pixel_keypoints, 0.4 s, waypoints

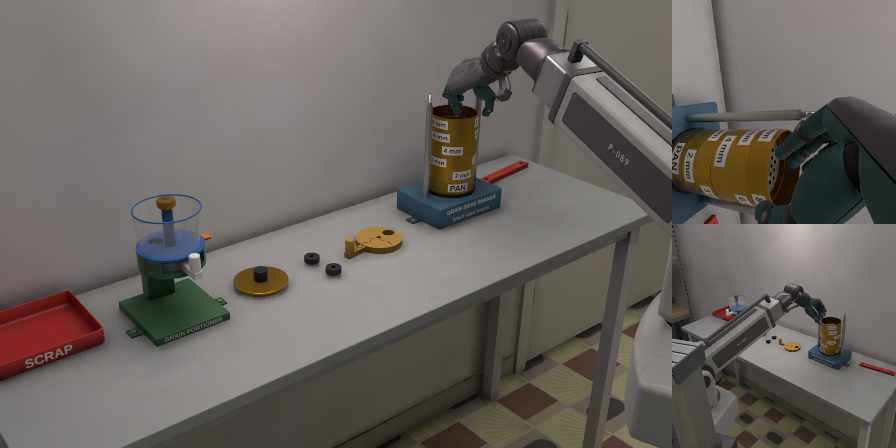R 273 -231 1642, 26 51 82, -91 -16 38, 42, tips 15 19 122, 21 76 123, 4 77 123, -12 77 119, -28 78 107. Camera 765, 0 -90 -44

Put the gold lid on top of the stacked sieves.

R583319456600378466565377457t500499500i500501500m500501500r500501500l501500500
